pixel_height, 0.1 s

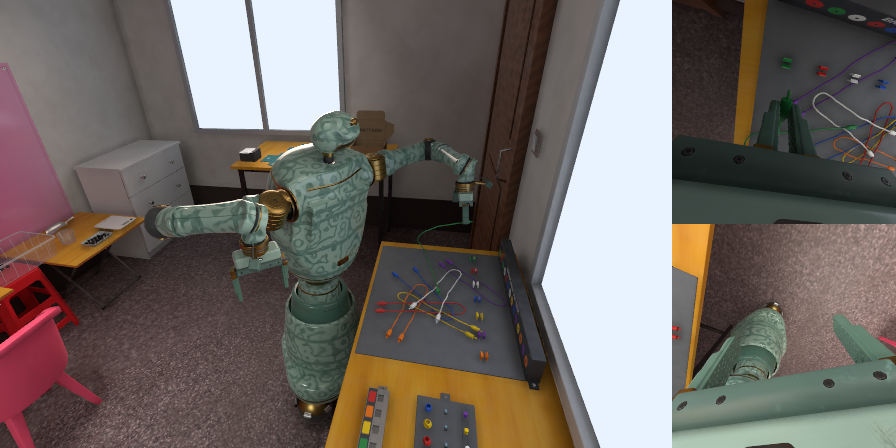R -220 601 758, 0 100 1, -92 1 -40, 110. L 461 688 1237, 9 99 -14, -26 -11 -96, 12. Base. Camera 860, -2 48 88, 100 5 0

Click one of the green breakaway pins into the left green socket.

R262288259500500500500 L476234111511500499488 B500500500
